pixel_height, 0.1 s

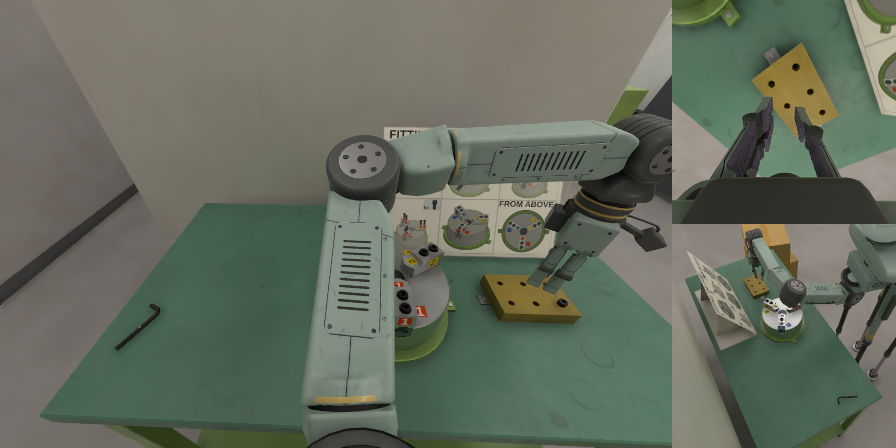R 394 372 312, -1 100 -1, 59 1 81, 28. Base. Camera 485, 0 63 78, 100 0 0

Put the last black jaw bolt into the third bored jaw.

R563283089501495499500 B500500500
